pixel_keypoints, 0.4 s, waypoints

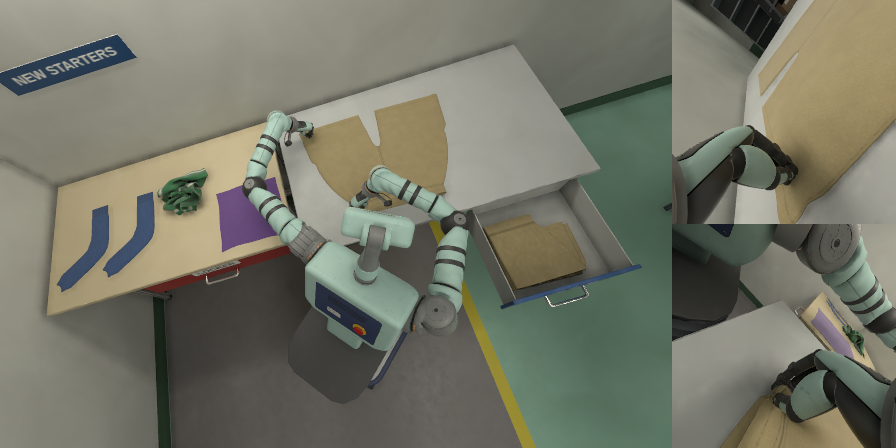R 96 -57 1284, 16 36 92, -96 28 6, 0, tips 11 38 101, 20 49 105, 4 49 105. L -121 -391 1448, 9 24 97, -90 43 -2, 0, tips 11 -40 103, 18 -40 104, 3 -38 104. Base. Camera 1986, -14 -36 -92

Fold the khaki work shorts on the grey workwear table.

R520457503525476503521478503t505519489i496482491m500489495 L466343497469367497473364497t504486493i499509495m500503498 B500500500
